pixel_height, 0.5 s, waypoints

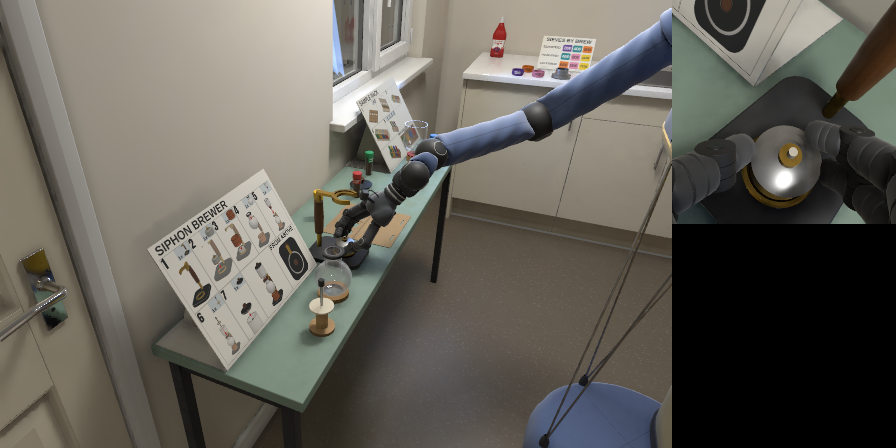R 28 721 1149, -68 73 -5, -25 -16 96, 40, tips 0 -33 177, 15 24 177, -15 35 178. Base. Camera 775, 0 50 86, 100 0 0

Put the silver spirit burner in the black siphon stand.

R345242044500500500502t500498500i500502500m500502500 B500500500
